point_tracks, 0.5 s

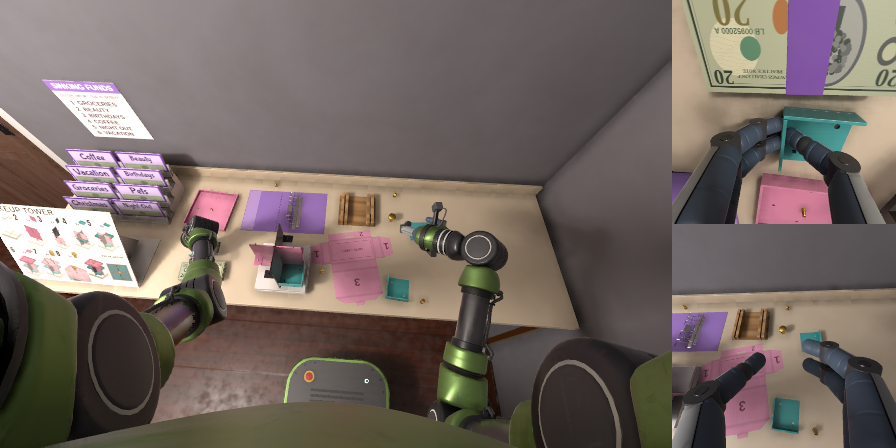R 233 1 812, -1 -26 97, 100 -2 0, 39, tips 0 -29 146, 12 28 147, -12 28 147. L -467 97 1082, 2 38 93, -100 -6 4, 0, tips 0 8 145, 12 -8 146, -12 -8 146. Base. Camera 1006, 0 -50 -87
0: (432.3, 236.2, 0.696)
1: (407.5, 223.5, 0.812)
2: (428.7, 223.2, 0.812)
3: (0.000, -0.029, 0.146)
4: (0.012, 0.028, 0.147)
5: (-0.012, 0.028, 0.147)
10: (194.9, 238.5, 0.971)
11: (207.2, 248.8, 1.082)
12: (212.4, 249.2, 1.081)
13: (0.000, 0.008, 0.145)
14: (0.012, -0.008, 0.146)
15: (-0.012, -0.008, 0.146)
base: (0.000, 0.000, 0.000)

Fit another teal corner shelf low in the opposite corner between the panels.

0: (432.2, 236.2, 0.697)
1: (407.5, 223.5, 0.813)
2: (428.7, 223.2, 0.813)
10: (187.5, 237.3, 0.916)
11: (203.5, 242.9, 1.034)
12: (208.9, 241.8, 1.033)
13: (0.000, -0.005, 0.139)
14: (0.012, 0.003, 0.142)
15: (-0.012, 0.002, 0.141)
